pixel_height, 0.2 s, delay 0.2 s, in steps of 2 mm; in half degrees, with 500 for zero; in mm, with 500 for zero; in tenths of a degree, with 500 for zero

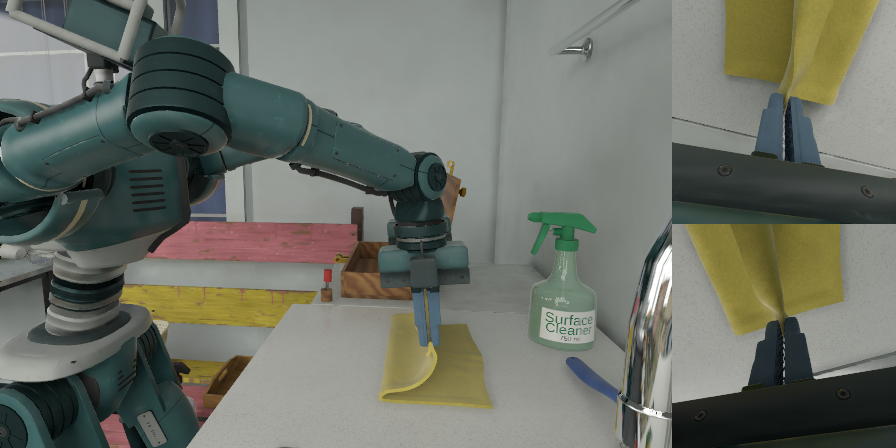R 122 239 580, 10 99 -3, 98 -10 -17, 4. L 160 237 821, 11 99 -1, -98 11 16, 4. Base. Camera 1236, 0 15 99, 100 0 0

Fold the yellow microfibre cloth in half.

R455366477499500497496 L442304479499500497496 B500500500
